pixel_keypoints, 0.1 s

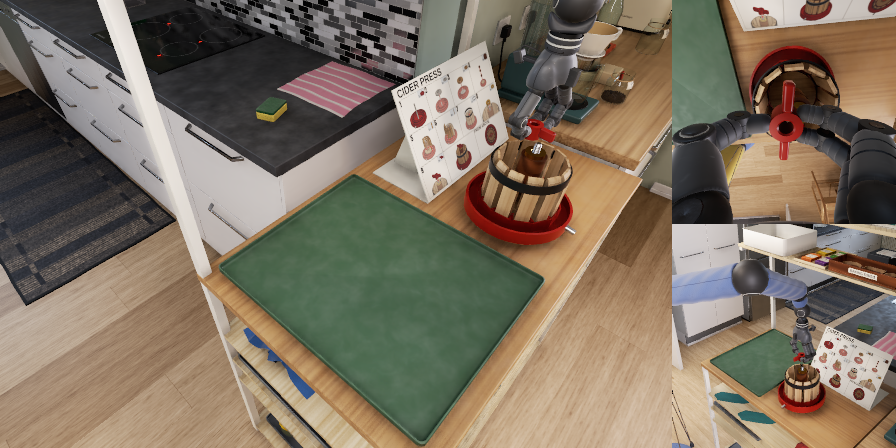R 417 -197 911, 1 71 70, 80 -43 42, 27, tips 0 -25 157, 15 24 160, -15 24 160. Base. Camera 736, -1 -72 -69

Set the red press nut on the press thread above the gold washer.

R722285509700368510707359506t500513494i500488494m500487494 B500500500
